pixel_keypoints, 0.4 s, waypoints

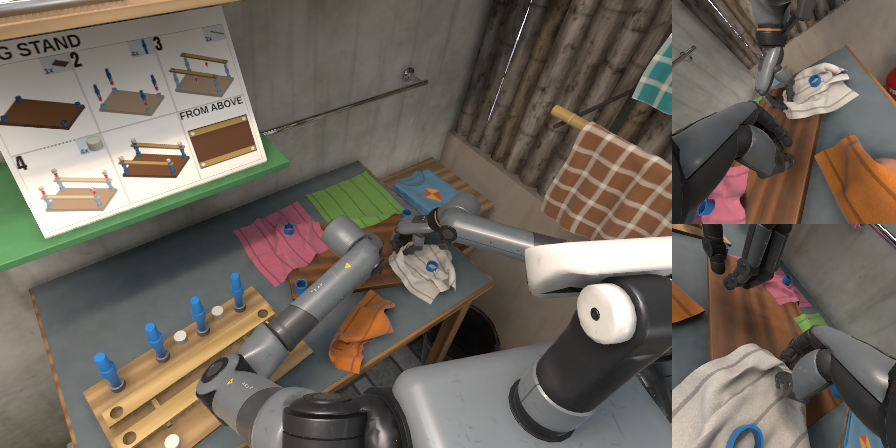R 187 73 1208, -7 70 71, -87 -39 29, 0, tips 19 41 119, 25 61 121, 6 51 122, -14 58 121. L 75 109 1093, -6 70 71, -56 57 -60, 10, tips 16 -34 123, 25 -60 124, 6 -60 124, -14 -60 121. Base. Camera 1730, 7 -70 -71

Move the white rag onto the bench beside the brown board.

R575492500570540500563536500t501518494i499492499m500488497r500494500 L535515500t500500501i500500500m500500500r500500500 B500500500
